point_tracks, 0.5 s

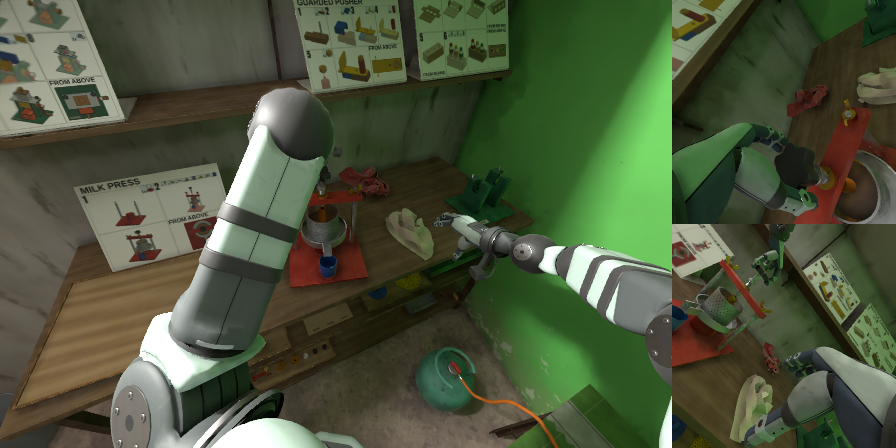R 280 41 620, -16 40 90, -34 -88 33, 81, tips 13 -10 103, 18 89 104, 3 90 105, -11 90 102. L -47 -147 712, 1 72 69, -19 68 -71, 67, tips 13 1 104, 20 -78 105, 5 -79 105, -8 -34 55. Base. Head 37 44. Camera 704, 0 -72 -69
0: (477.2, 219.7, 0.512)
1: (454.8, 257.2, 0.604)
2: (435.6, 221.6, 0.637)
3: (0.013, -0.010, 0.103)
4: (0.018, 0.089, 0.104)
5: (0.003, 0.090, 0.105)
6: (-0.011, 0.090, 0.102)
10: (316.6, 132.6, 0.629)
11: (315.4, 181.1, 0.681)
12: (322.4, 165.2, 0.742)
13: (0.013, 0.001, 0.104)
14: (0.020, -0.078, 0.105)
15: (0.005, -0.079, 0.105)
16: (-0.008, -0.034, 0.055)
base: (0.000, 0.000, 0.000)
head: (0.651, 0.760)

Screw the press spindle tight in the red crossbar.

0: (476.3, 219.4, 0.513)
1: (454.1, 256.9, 0.605)
2: (434.9, 221.4, 0.638)
10: (316.4, 124.9, 0.669)
11: (316.1, 171.1, 0.722)
12: (321.0, 157.1, 0.782)
13: (0.012, -0.002, 0.105)
